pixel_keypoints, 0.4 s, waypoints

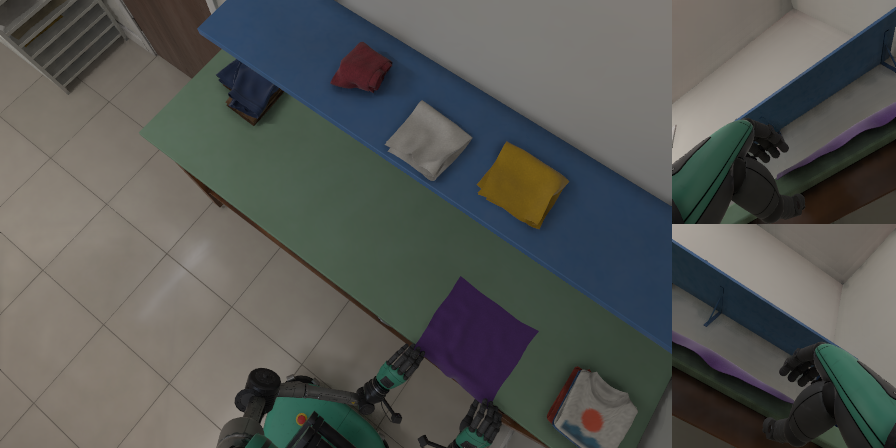R 421 521 1125, 48 -81 34, 5 -36 -93, 56, tips 15 11 124, 21 83 125, 4 83 126, -12 83 121, -28 85 109. L 241 390 1163, 67 -67 31, -8 35 93, 56, tips 15 -11 124, 21 -82 125, 4 -83 125, -13 -83 122, -28 -85 109. Base. Camera 1219, 0 -27 -96

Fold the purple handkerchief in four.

R629825500638762504651765496t500500500i500500500r500500500l500500500 L555738500577691504583689497t500500500i500499500m500500500r500500500l500500500 B500500500
